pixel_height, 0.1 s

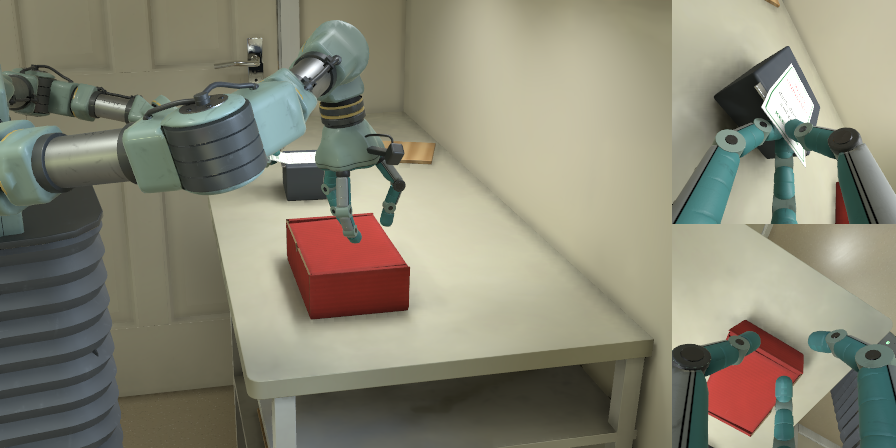R 36 459 1174, 17 99 3, -97 17 -19, 51, tips 0 -33 147, 29 17 147, -29 17 146. L -136 559 1814, 92 37 11, 37 -93 4, 0, tips 0 9 146, 6 -3 146, -6 -3 146. Base. Camera 641, 0 37 93, 100 0 0

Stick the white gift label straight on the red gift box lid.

R361221182500500500499t500500500i500499500m500500500 L268143109500500500501t500493496i490505493m511506493 B500500500
